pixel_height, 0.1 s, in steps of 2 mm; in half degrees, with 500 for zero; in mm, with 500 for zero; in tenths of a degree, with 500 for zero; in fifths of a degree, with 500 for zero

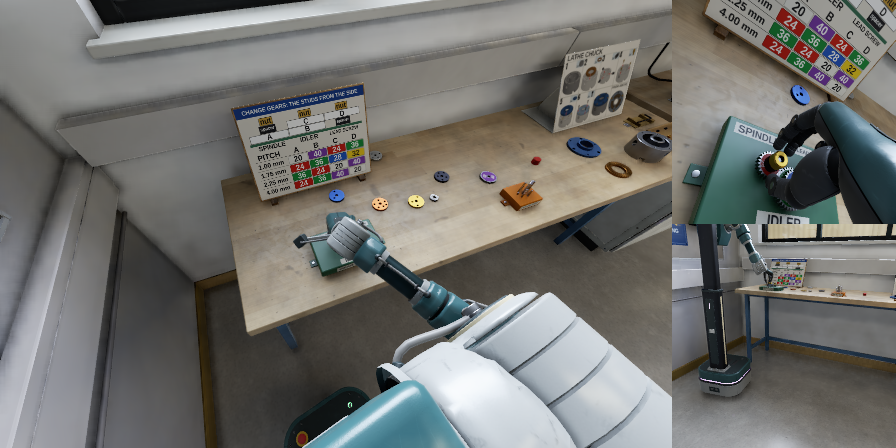R -5 659 421, -2 100 8, -12 -8 99, 28, tips 15 25 124, 23 68 126, 6 69 125, -10 40 66, -22 39 60. Base. Head -30 54. Camera 1597, 0 81 59, 100 0 0

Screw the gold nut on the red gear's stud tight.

R334237470500449501501t500499500i500500500m500501500r500500500l500500500 B500500500 E500500
